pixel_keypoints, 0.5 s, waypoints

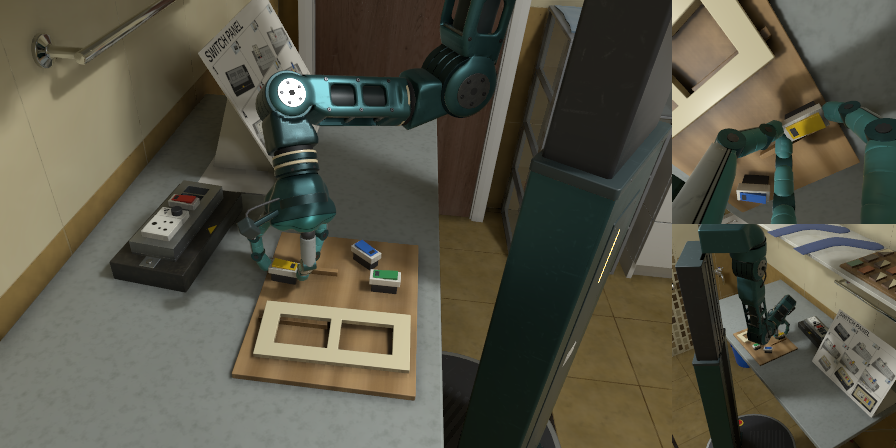R -52 63 816, -3 81 59, -31 -57 76, 30, tips 0 -9 153, 45 26 153, -8 5 153. Base. Camera 572, 2 -81 -59

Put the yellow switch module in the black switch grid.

R463442483466557492460535478t500504498i481489497m506497497
